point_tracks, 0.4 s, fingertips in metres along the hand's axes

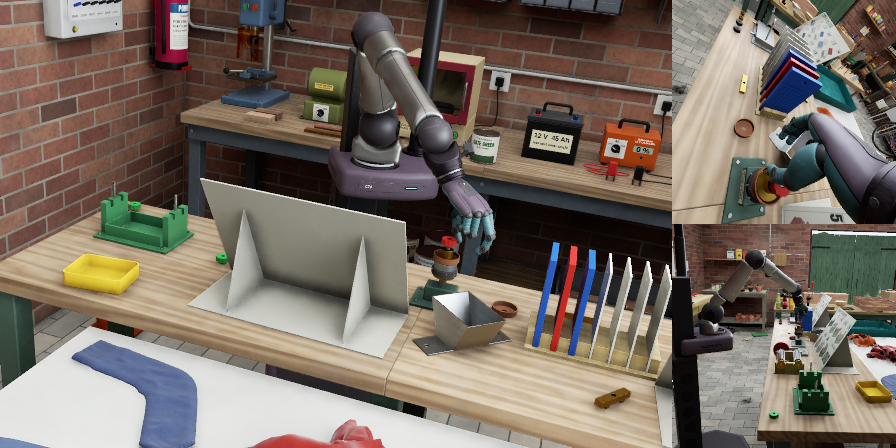R 280 39 1542, -9 92 37, 72 32 -61, 44, tips 20 21 124, 24 80 126, 6 80 125, -10 40 66, -22 39 59. Base. Camera 733, 9 -93 -37
0: (476.1, 187.9, 1.497)
1: (454.5, 236.2, 1.561)
2: (479.9, 246.3, 1.522)
3 thumb: (0.020, 0.021, 0.124)
4 index: (0.024, 0.080, 0.126)
5 middle: (0.006, 0.080, 0.125)
6 ring: (-0.010, 0.040, 0.066)
7 little: (-0.022, 0.039, 0.059)
base: (0.000, 0.000, 0.000)

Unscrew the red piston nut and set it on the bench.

0: (470.1, 185.2, 1.514)
1: (447.3, 232.4, 1.581)
2: (475.8, 243.8, 1.536)
3 thumb: (0.017, 0.011, 0.124)
4 index: (0.024, 0.081, 0.126)
7 little: (-0.021, 0.039, 0.059)
